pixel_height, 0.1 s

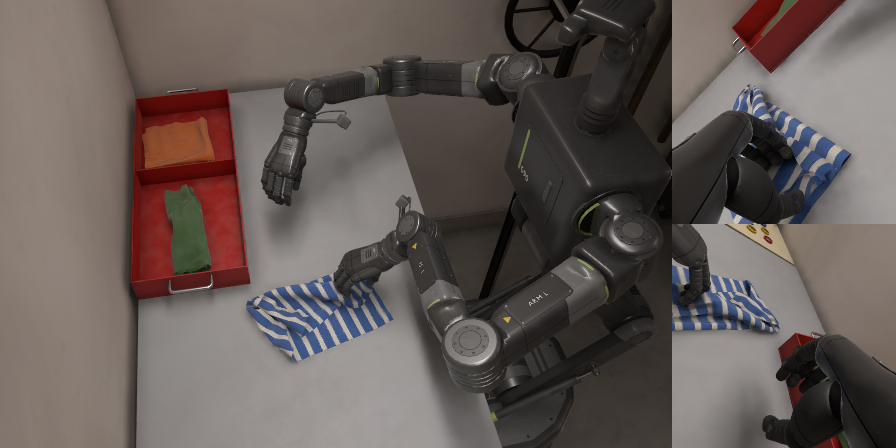R -100 1116 967, -5 99 -13, -37 -14 -92, 40, tips 15 19 124, 21 74 126, 4 75 126, -13 75 122, -28 76 109. L 53 1201 784, -4 100 -1, 100 4 3, 35, tips 15 -21 124, 21 -71 125, 4 -71 125, -13 -72 122, -28 -75 109. Base. Camera 1234, 0 79 62, 100 0 0

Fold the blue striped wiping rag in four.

R290192118t500500500i500501500l500500501 L358280031500500500500t500500500i500500500m500500500r500501500l500500499 B500500500
